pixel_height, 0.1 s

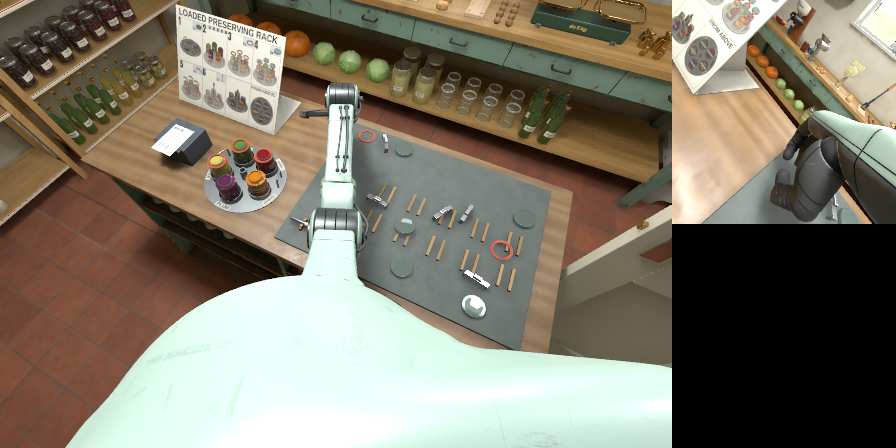R 6 725 736, 1 100 -3, 7 3 100, 7, tips 22 38 129, 24 75 131, 8 52 89, -13 48 80. Head -17 60. Camera 796, 0 87 50, 100 0 0

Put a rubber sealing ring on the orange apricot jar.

R353132069503510500499t500501500i500500500m500500500r500500500
